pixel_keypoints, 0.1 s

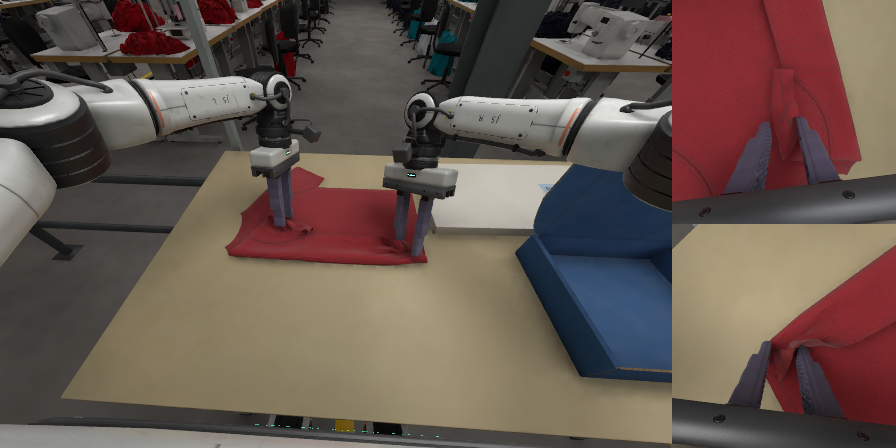R 153 47 506, -3 94 35, -67 -28 69, 32. L -124 -17 562, -2 86 51, -24 49 -83, 32. Base. Head 3 49. Camera 1259, 0 -66 -75

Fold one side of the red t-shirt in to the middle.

R577446502581534497558521506 L443411502 B500500500 E501500
